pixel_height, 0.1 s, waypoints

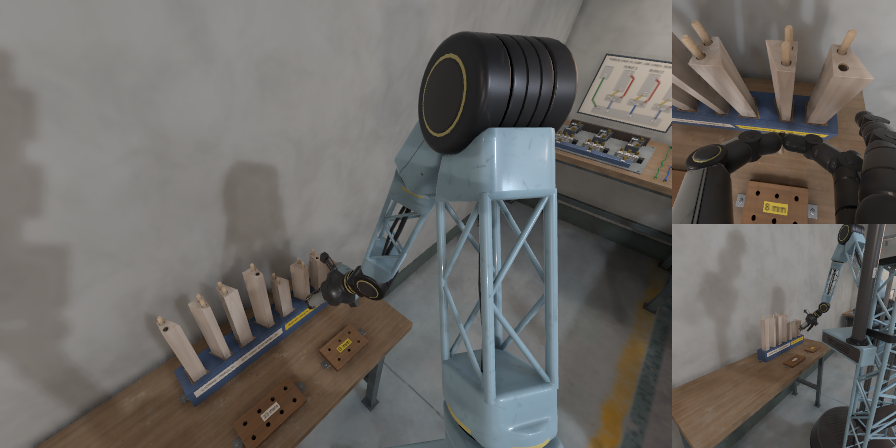R -51 748 584, -52 75 42, 68 5 73, 0, tips 0 -15 158, 30 100 174, 0 8 160, -30 100 174. Base. Camera 908, 0 64 77, 100 0 0

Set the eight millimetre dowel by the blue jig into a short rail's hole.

R319281187512497515500t500502499i500500500m500495497r500500500 B500500500
